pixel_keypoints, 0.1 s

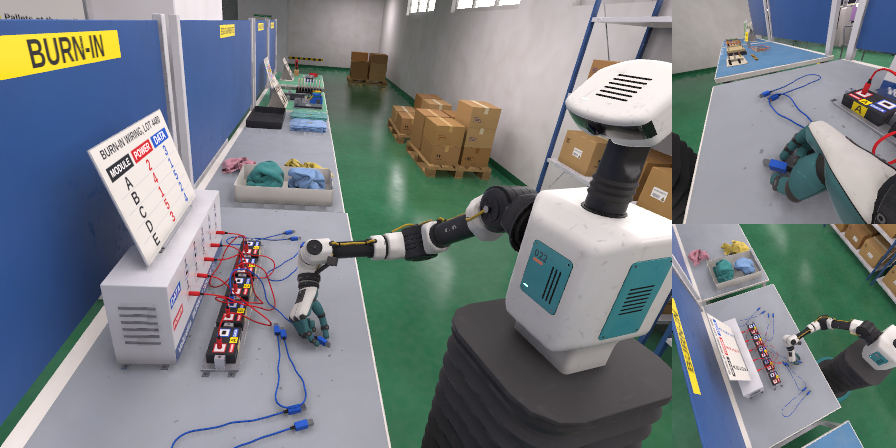R -42 304 1082, 45 89 1, -60 31 -73, 12, tips 16 28 124, 15 66 125, 7 43 75, -10 40 66, -21 40 59. Base. Camera 1619, 8 -89 -44

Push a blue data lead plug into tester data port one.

R463609501486666498481672503t499504500i500496500m500500500r500500500l500500500 B500500500
